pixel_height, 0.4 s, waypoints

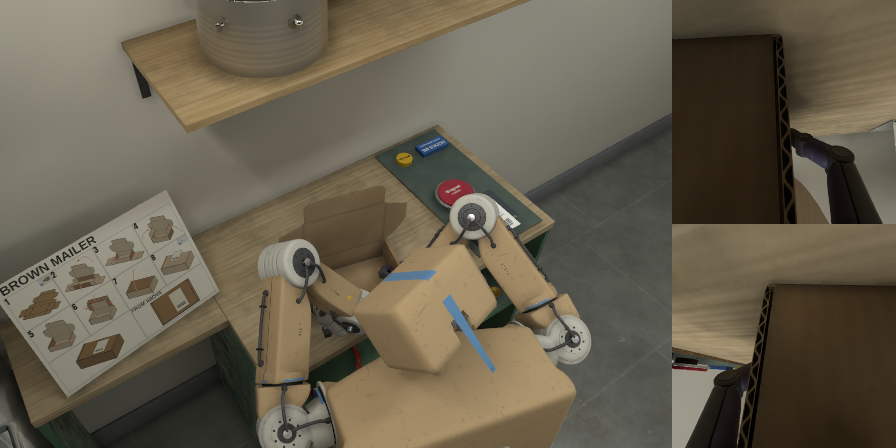R 154 1245 946, -20 62 76, -96 4 -28, 4, tips 0 -11 146, 0 9 146. L -65 1238 873, -31 59 74, -93 -3 -36, 4, tips 0 8 144, 0 -12 143. Base. Camera 1269, 0 75 66, 100 0 0

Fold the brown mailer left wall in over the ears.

R391267022502499501496t500517492i500481491 L308291015499500500496t500489495i500513494 B500500500
